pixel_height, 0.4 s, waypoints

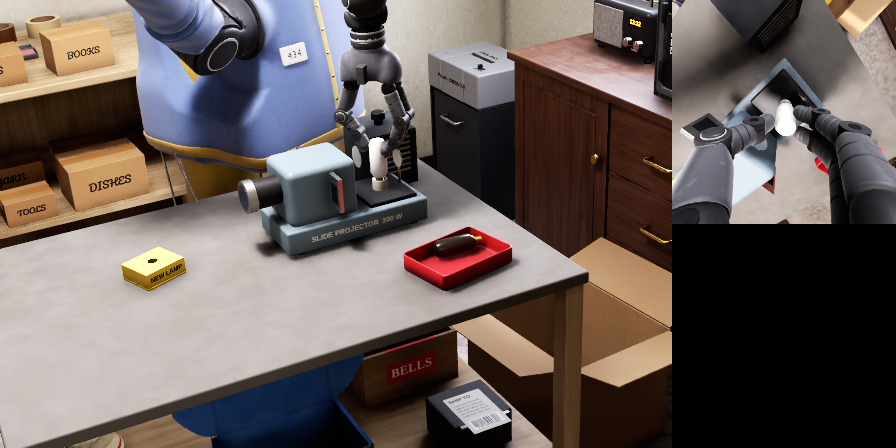R 18 676 1737, 1 100 0, 93 -1 -37, 22, tips 0 -23 176, 15 21 178, -15 23 178. Camera 824, -3 43 90, 100 8 0

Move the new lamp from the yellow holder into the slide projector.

R375140149500500500506t500497499i500503499m500504500
